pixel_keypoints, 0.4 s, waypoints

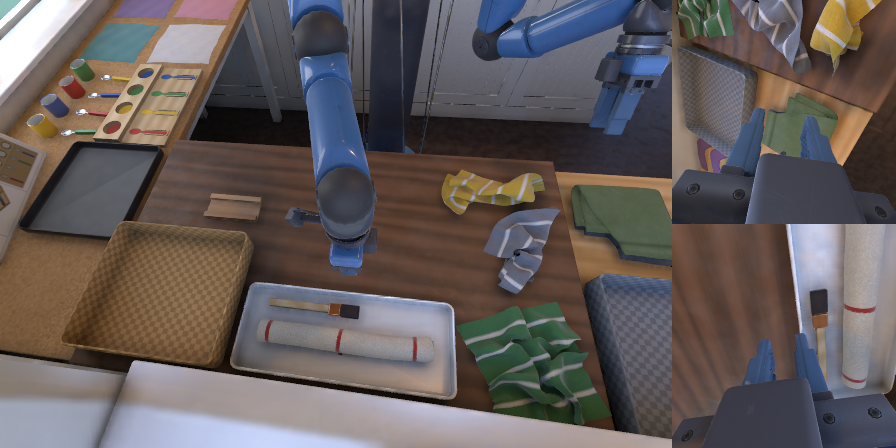R 27 72 620, 6 49 87, -11 87 -48, 24. L 527 -194 640, 0 85 52, 12 -52 85, 40. Base. Camera 1540, -6 -49 -87

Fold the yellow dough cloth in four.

R534496528529526523536556523 L746272557713356560732371578 B500500500
